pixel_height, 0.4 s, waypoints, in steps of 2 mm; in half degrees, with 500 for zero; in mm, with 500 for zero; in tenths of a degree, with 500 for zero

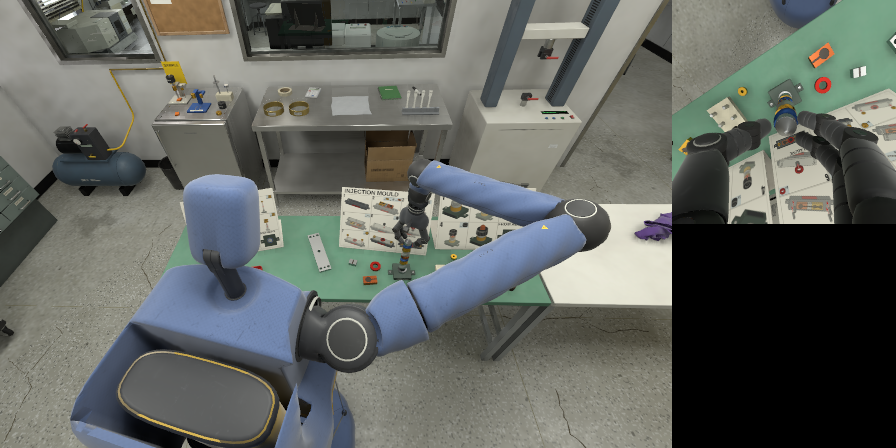R 264 995 796, 1 100 1, -81 0 59, 33, tips 0 -28 176, 15 27 178, -15 27 178. Base. Camera 2012, -3 74 67, 100 3 0

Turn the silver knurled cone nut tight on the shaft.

R408239509499408499499t500500500i500500500m500500500 B500500500
